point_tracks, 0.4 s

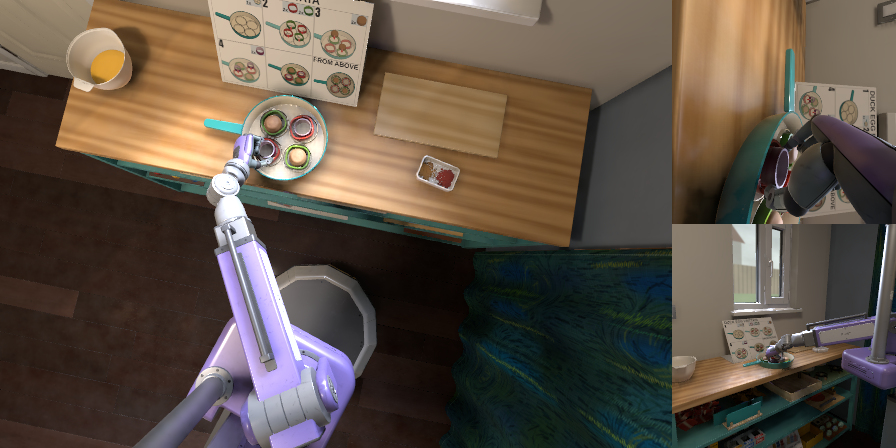R -210 -218 1088, 61 -20 76, -39 -92 8, 27, tips 14 14 122, 15 79 123, 7 33 70, -8 29 64, -18 30 56. Base. Camera 1105, 0 -8 -100
0: (229.3, 150.5, 0.996)
1: (266.4, 155.6, 1.086)
2: (260.4, 141.2, 1.090)
3: (0.014, 0.014, 0.122)
4: (0.015, 0.079, 0.123)
5: (0.007, 0.033, 0.070)
6: (-0.008, 0.029, 0.064)
7: (-0.018, 0.030, 0.056)
base: (0.000, 0.000, 0.000)

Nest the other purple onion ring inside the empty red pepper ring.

0: (229.1, 147.0, 0.968)
1: (268.2, 155.1, 1.057)
2: (260.3, 135.7, 1.062)
3: (0.014, 0.004, 0.122)
4: (0.015, 0.090, 0.122)
5: (0.007, 0.034, 0.078)
6: (-0.008, 0.030, 0.070)
7: (-0.017, 0.030, 0.063)
